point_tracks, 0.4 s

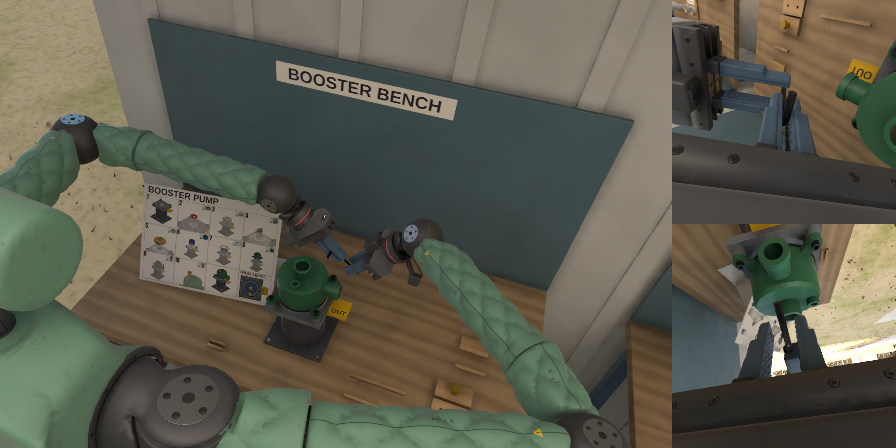R 39 96 1226, -69 31 65, -35 65 -68, 24. L 7 73 1216, 66 67 33, -65 30 70, 6. Base. Camera 1997, 4 -71 -70
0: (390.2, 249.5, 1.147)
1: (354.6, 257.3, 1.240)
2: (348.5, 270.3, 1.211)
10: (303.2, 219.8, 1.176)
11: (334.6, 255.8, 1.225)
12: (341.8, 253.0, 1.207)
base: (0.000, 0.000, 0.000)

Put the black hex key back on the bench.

0: (390.4, 249.4, 1.148)
1: (353.1, 260.7, 1.233)
2: (350.4, 266.6, 1.220)
10: (303.1, 219.6, 1.177)
11: (335.2, 255.3, 1.223)
12: (340.9, 253.1, 1.209)
